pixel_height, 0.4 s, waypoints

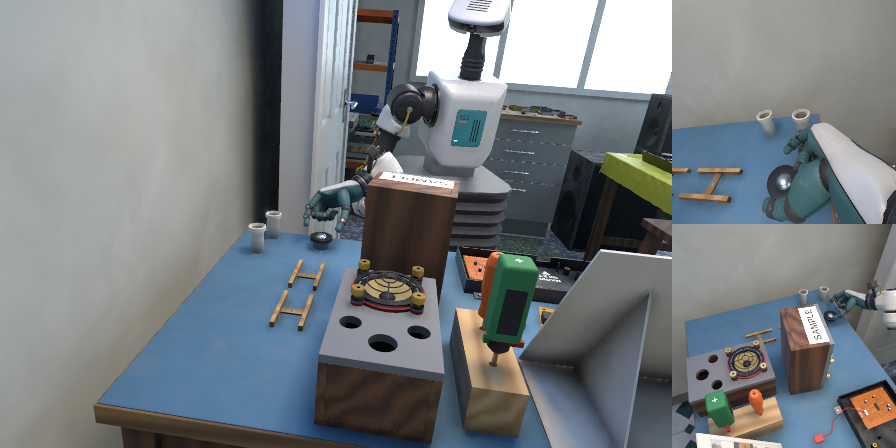R -4 398 1011, -23 64 -73, -95 0 30, 43, tips 15 7 124, 15 86 125, 6 44 74, -10 40 66, -21 39 60. Base. Camera 456, 2 36 93, 100 -7 0

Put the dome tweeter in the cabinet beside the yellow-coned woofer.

R321230041500500500501t500499500i500500500m500500500r500500500l500500500 B500500500
